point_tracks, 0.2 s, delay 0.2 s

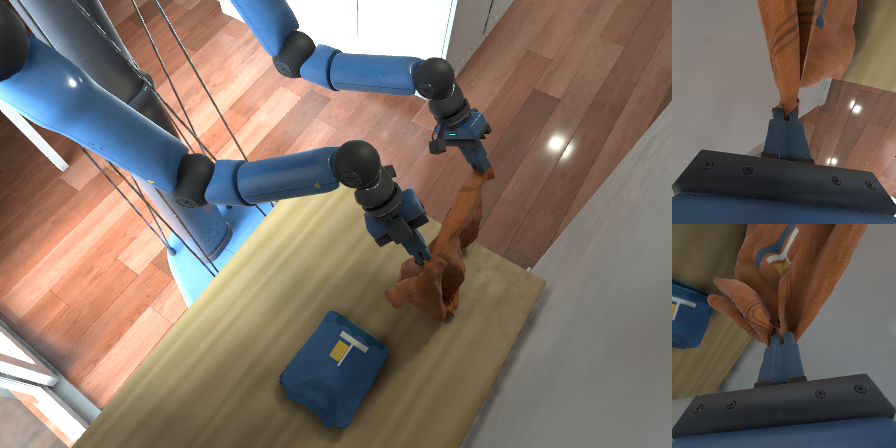R 154 52 865, 55 65 53, 84 -47 -29, 3. L 305 -125 1008, 55 66 52, -58 -15 80, 4. Base. Camera 1135, -5 -46 -89
0: (387.9, 207.4, 0.801)
1: (414.7, 254.7, 0.868)
2: (426.0, 249.0, 0.861)
10: (456.1, 120.0, 0.946)
11: (475.2, 163.4, 1.018)
12: (484.4, 164.1, 0.999)
base: (0.000, 0.000, 0.000)

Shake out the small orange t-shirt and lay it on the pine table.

0: (352.0, 209.9, 0.845)
1: (378.5, 254.2, 0.915)
2: (389.1, 249.3, 0.908)
10: (423.6, 126.5, 0.990)
11: (442.8, 167.5, 1.064)
12: (449.9, 168.3, 1.049)
